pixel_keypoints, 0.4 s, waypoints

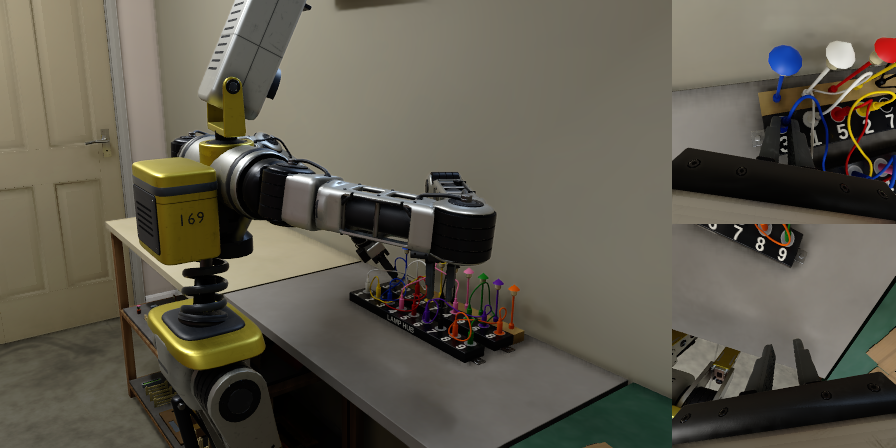R 202 135 1181, 0 96 26, 93 9 -35, 25. L 156 134 1691, 57 75 33, 21 26 -94, 11. Base. Camera 643, -1 -96 -27

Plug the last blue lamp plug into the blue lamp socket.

R604513500 L530526501555575504553572498
